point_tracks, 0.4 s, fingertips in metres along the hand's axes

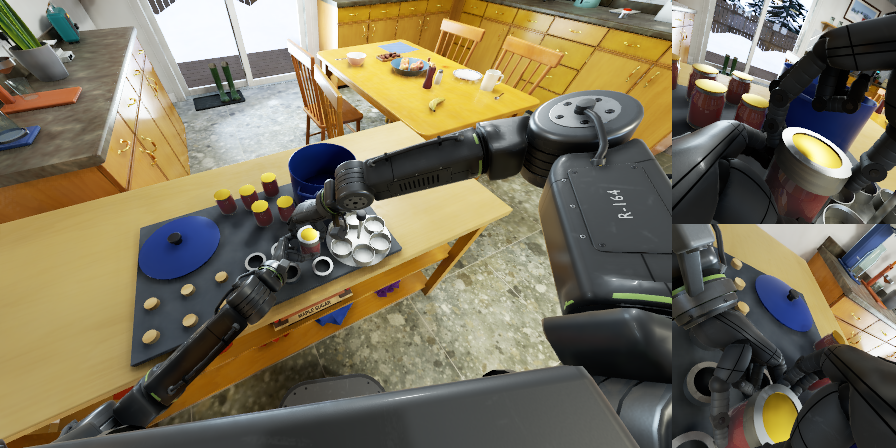R -66 28 559, -1 61 79, -96 -21 15, 49, tips 13 9 104, 20 69 105, 5 70 105, -8 36 47, -19 35 42. L -69 56 594, 77 -7 64, 50 68 -53, 46, tips 13 -9 105, 20 -67 105, 6 -68 105, -9 -36 47, -18 -35 43. Base. Camera 584, 0 -62 -79
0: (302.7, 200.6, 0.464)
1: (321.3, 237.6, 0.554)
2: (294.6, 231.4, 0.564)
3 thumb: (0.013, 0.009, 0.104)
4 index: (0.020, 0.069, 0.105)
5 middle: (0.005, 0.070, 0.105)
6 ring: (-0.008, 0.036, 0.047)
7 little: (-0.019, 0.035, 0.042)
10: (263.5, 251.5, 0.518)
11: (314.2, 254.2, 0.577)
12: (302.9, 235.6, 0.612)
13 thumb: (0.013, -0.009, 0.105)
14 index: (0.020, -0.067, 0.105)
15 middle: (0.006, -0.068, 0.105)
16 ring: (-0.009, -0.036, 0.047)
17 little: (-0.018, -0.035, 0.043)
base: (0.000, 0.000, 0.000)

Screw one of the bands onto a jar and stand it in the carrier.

0: (302.3, 200.3, 0.463)
1: (316.7, 239.5, 0.549)
2: (299.4, 229.2, 0.567)
3 thumb: (0.016, 0.047, 0.093)
4 index: (0.017, 0.049, 0.102)
5 middle: (0.005, 0.050, 0.099)
6 ring: (-0.008, 0.035, 0.048)
7 little: (-0.018, 0.034, 0.043)
10: (267.9, 258.1, 0.507)
11: (314.9, 251.1, 0.582)
12: (302.8, 238.6, 0.605)
13 thumb: (0.016, -0.046, 0.094)
14 index: (0.019, -0.048, 0.101)
15 middle: (0.005, -0.049, 0.100)
16 ring: (-0.009, -0.036, 0.046)
